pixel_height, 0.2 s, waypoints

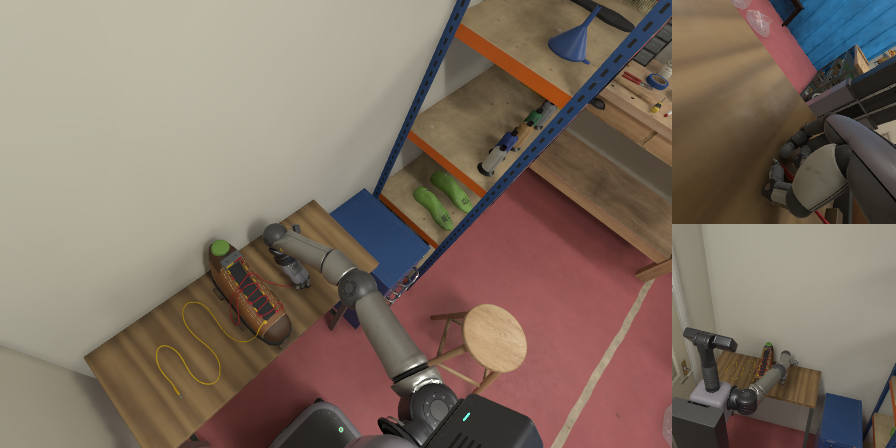R 57 1044 419, 0 100 0, 73 0 -69, 5, tips 14 27 90, 15 52 92, 6 37 62, -8 34 55. Base. Camera 1043, 14 84 52, 99 -17 0

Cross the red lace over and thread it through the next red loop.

R297280003500500500501t500499500i500500500m500500500r500500499 B500500500
